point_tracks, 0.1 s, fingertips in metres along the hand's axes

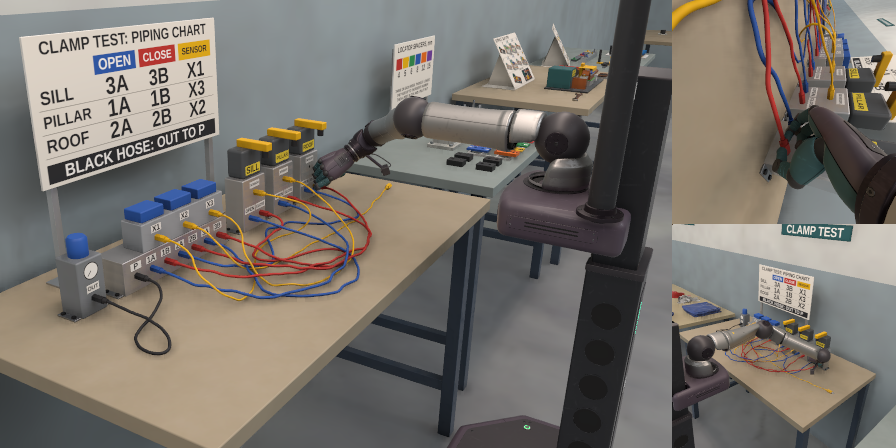R -55 -106 2016, -62 53 58, -49 32 -81, 3, tips 19 34 106, 18 58 108, 6 45 62, -10 43 55, -22 42 51. Base. Camera 671, 2 -93 -37
0: (341.8, 163.4, 1.947)
1: (318.4, 186.1, 2.025)
2: (314.5, 188.2, 2.007)
3 thumb: (0.019, 0.034, 0.106)
4 index: (0.018, 0.058, 0.108)
5 middle: (0.006, 0.045, 0.062)
6 ring: (-0.010, 0.043, 0.055)
7 little: (-0.022, 0.042, 0.051)
base: (0.000, 0.000, 0.000)

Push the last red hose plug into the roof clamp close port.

0: (340.7, 162.8, 1.954)
1: (315.9, 185.1, 2.029)
2: (312.5, 186.7, 2.013)
3 thumb: (0.021, 0.057, 0.091)
4 index: (0.023, 0.038, 0.093)
6 ring: (-0.010, 0.044, 0.055)
7 little: (-0.021, 0.042, 0.051)
